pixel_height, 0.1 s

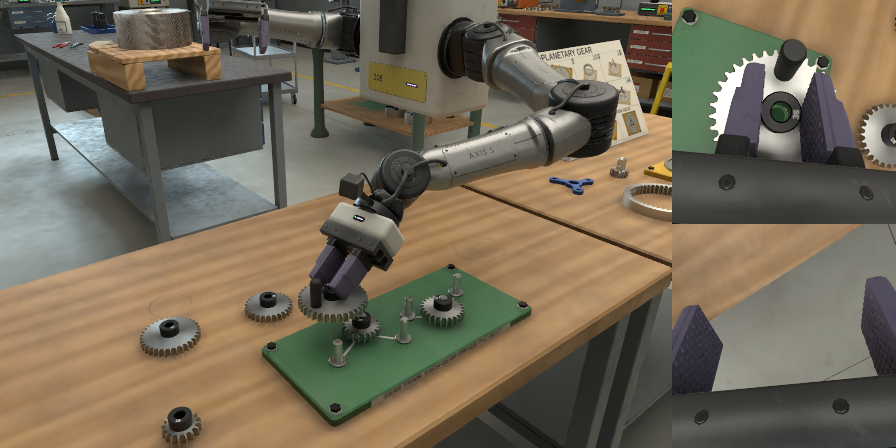R -189 138 1077, 3 89 -45, -96 -10 -26, 94. L -9 382 629, -55 59 -59, -73 0 68, 26. Base. Camera 493, 0 43 90, 100 1 0

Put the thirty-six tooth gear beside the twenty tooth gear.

R234042355 L336300104500499500488
